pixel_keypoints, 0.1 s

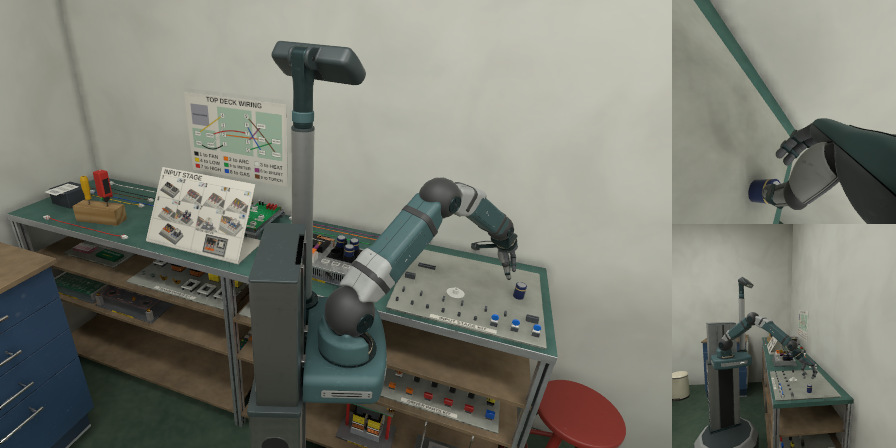R 582 160 1433, 25 92 29, 47 -38 80, 39, tips 15 20 125, 24 74 125, 6 74 125. Base. Camera 867, 4 -89 -45

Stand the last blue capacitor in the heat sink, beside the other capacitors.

R678530495682584496685573490t499500500i500500500m500500500 B500500500
